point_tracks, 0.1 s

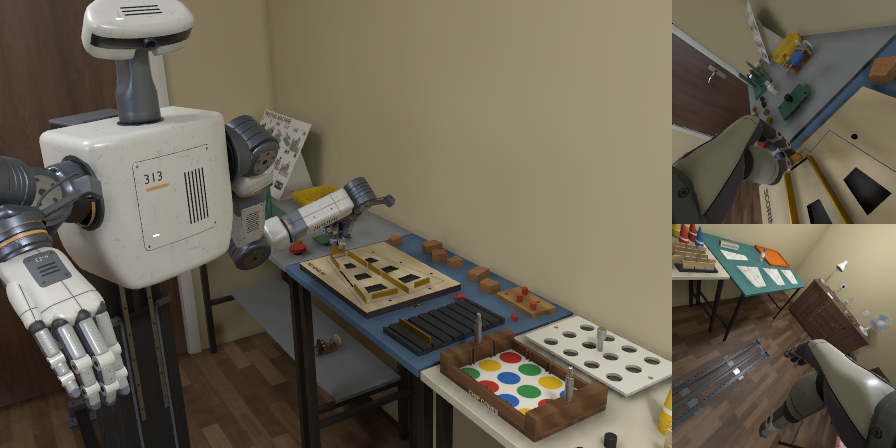R -271 157 731, 5 94 34, 76 18 -62, 96, tips 15 -12 123, 21 106 124, 4 106 125, -13 107 122, -28 104 102. L 8 60 1894, -14 91 39, 38 41 -83, 0, tips 16 -41 123, 24 -54 125, 6 -53 125, -10 -42 56, -22 -41 51. Base. Camera 751, -5 -94 -34
0: (65.1, 266.5, 0.690)
1: (58.2, 351.7, 0.767)
2: (115.3, 385.8, 0.695)
3: (0.015, -0.012, 0.123)
4: (0.021, 0.106, 0.124)
5: (0.004, 0.106, 0.125)
6: (-0.013, 0.107, 0.122)
7: (-0.028, 0.104, 0.102)
10: (344.1, 204.8, 1.848)
11: (339.4, 245.7, 1.886)
12: (336.7, 242.6, 1.903)
13: (0.016, -0.041, 0.123)
14: (0.024, -0.054, 0.125)
15: (0.006, -0.053, 0.125)
16: (-0.010, -0.042, 0.056)
17: (-0.022, -0.041, 0.051)
base: (0.000, 0.000, 0.000)

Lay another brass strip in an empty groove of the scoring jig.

0: (65.0, 266.4, 0.690)
1: (58.2, 351.7, 0.767)
2: (115.2, 385.7, 0.695)
10: (344.1, 204.8, 1.848)
11: (339.4, 245.6, 1.886)
12: (336.7, 242.5, 1.903)
13: (0.022, -0.086, 0.091)
14: (0.017, -0.027, 0.109)
15: (0.004, -0.029, 0.108)
16: (-0.010, -0.043, 0.055)
17: (-0.021, -0.041, 0.052)
